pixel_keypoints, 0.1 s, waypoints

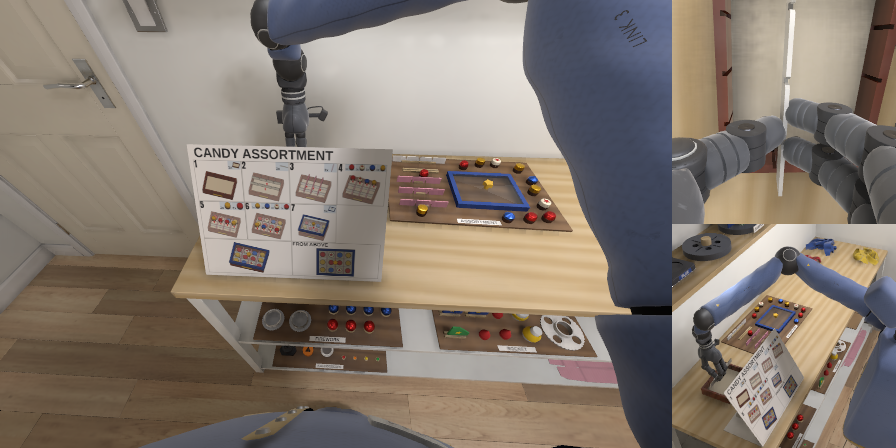R -106 -183 785, 1 74 67, -2 67 -74, 0, tips 0 -10 175, 15 9 177, -15 9 177. Base. Camera 553, 0 -67 -75

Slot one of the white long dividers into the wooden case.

R460352506464409506463414506t500518491i500485493m500487494 B500500500
